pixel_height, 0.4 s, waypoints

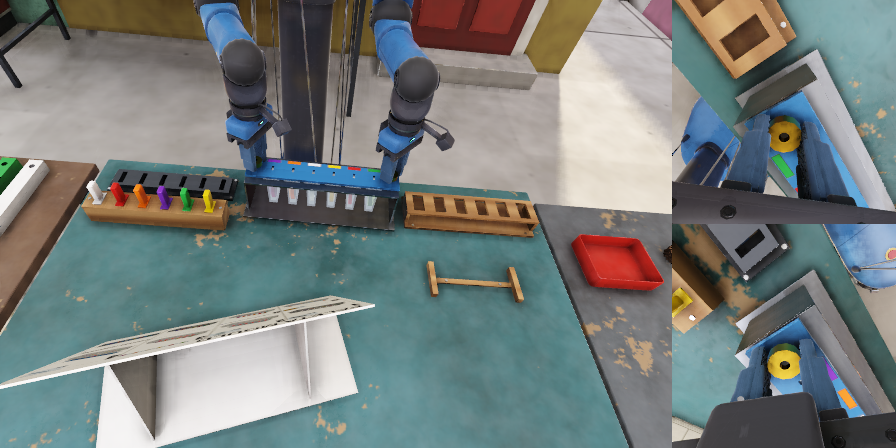R -134 563 616, 0 100 0, 45 0 89, 28. L 170 560 598, 1 100 0, -70 0 -71, 26. Base. Camera 692, 6 78 62, 100 -8 0

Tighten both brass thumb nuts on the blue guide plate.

R255159130500555499485 L391171132501556500487 B500500500
